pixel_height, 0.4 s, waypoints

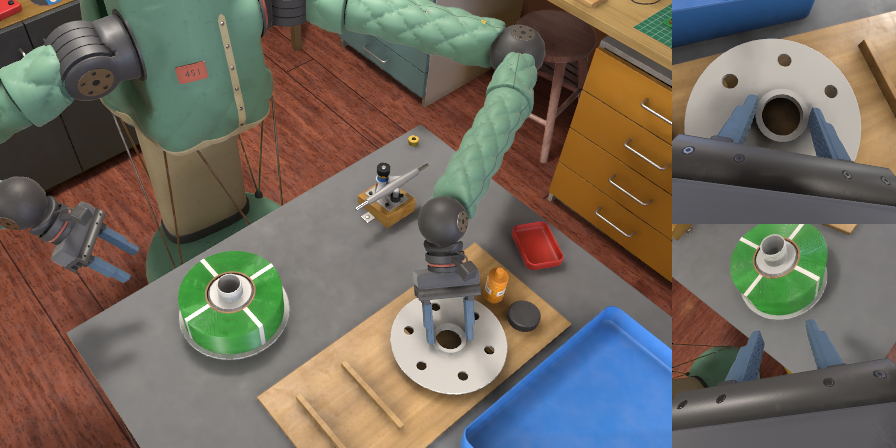R -382 1027 763, 69 72 -5, -7 0 -100, 51. L 201 1122 668, 8 74 -67, -99 0 -12, 61. Camera 1168, 0 77 64, 100 0 0

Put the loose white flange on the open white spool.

R125261141 L445313111500502500496
